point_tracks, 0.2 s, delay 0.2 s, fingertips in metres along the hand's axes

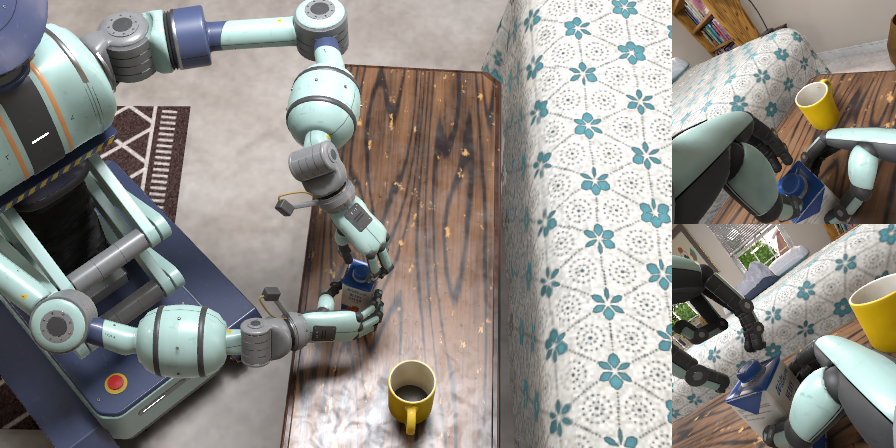R 38 119 1782, 38 -51 77, 92 32 -23, 49, tips 15 16 125, 20 82 127, 3 79 126, -13 78 121. L 42 72 1723, 2 56 83, -79 -50 36, 36, tips 15 -21 125, 24 -72 126, 6 -72 125, -10 -41 66. Camera 2126, -2 -56 -83
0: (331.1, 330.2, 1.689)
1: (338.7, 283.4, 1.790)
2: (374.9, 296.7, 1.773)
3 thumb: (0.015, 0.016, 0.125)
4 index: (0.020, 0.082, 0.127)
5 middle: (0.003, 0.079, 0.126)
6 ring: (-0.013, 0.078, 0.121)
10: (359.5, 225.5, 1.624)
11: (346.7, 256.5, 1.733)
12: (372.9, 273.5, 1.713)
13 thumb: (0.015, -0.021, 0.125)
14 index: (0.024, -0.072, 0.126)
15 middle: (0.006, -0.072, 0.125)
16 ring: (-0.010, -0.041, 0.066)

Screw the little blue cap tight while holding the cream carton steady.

0: (331.0, 330.3, 1.689)
1: (342.6, 284.9, 1.788)
2: (370.9, 295.4, 1.775)
3 thumb: (0.013, 0.038, 0.120)
5 middle: (0.004, 0.059, 0.120)
6 ring: (-0.012, 0.075, 0.121)
10: (360.7, 229.3, 1.631)
11: (348.0, 260.1, 1.740)
12: (373.8, 276.7, 1.720)
14 index: (0.024, -0.071, 0.126)
16 ring: (-0.010, -0.040, 0.065)
